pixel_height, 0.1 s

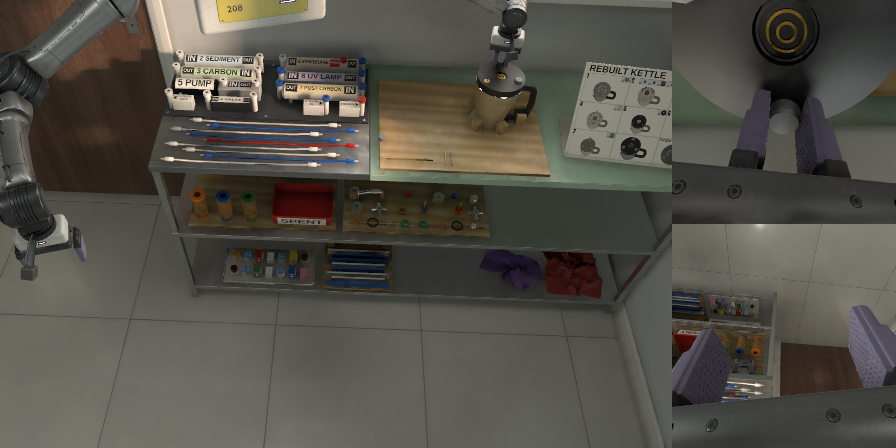R -563 1092 713, 0 100 0, -97 0 -26, 94. L 553 1241 1575, 0 100 0, -98 0 21, 24. Base. Camera 1456, 2 80 59, 100 -2 0

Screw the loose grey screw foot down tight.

R055255365 L500059216500563500497 B500500500
